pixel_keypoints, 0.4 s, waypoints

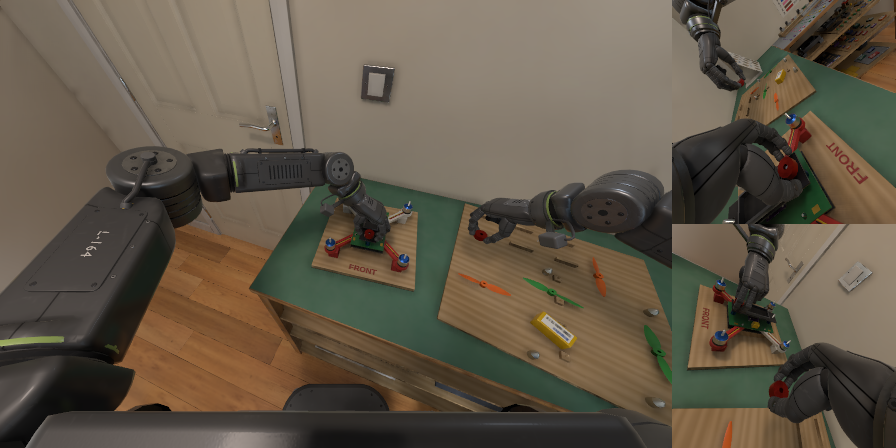R 318 23 488, 0 64 77, -50 -66 56, 18, tips 13 25 104, 21 55 105, 5 56 105, -8 36 47, -18 35 43. L 85 25 578, 1 64 77, -97 -19 17, 31, tips 12 -18 104, 20 -61 105, 5 -62 105, -9 -34 51, -18 -34 45. Base. Head 0 50. Camera 562, 0 -64 -77

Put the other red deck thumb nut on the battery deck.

R625426600607491593600483572t501511497i499495499m500495498r500499500l500500500 L523437408506493421531497425t501501500i500500500m500500500r500500505l500501504 B500500500
